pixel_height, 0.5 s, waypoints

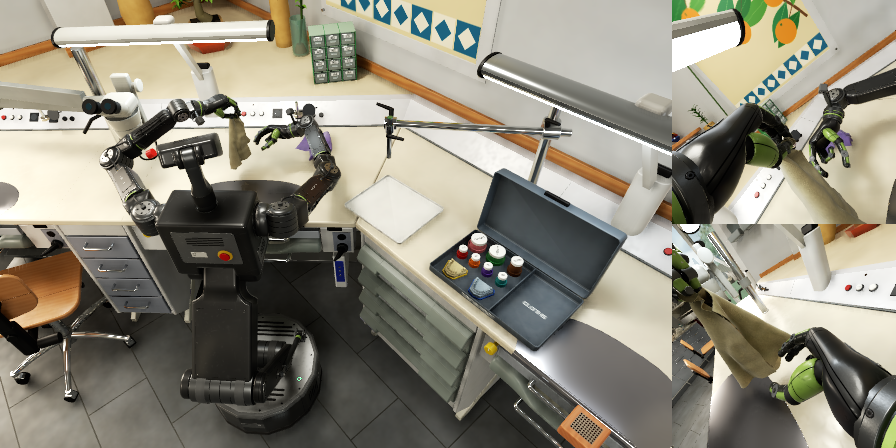R -383 1086 1550, -75 42 -51, -57 0 82, 43, tips 15 18 124, 24 76 125, 6 76 125, -10 40 66, -21 39 60. L -451 930 1527, 46 82 35, -64 57 -51, 0, tips 17 -46 121, 23 -59 125, 5 -52 123, -10 -43 56, -22 -42 51. Base. Camera 1235, -4 71 70, 100 6 0

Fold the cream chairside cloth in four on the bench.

R260143149500500500501t500500500i500500500m500500500r500500499l500500500 L234115305t502475486i498518492m500510494r499501500l501500500 B500500500
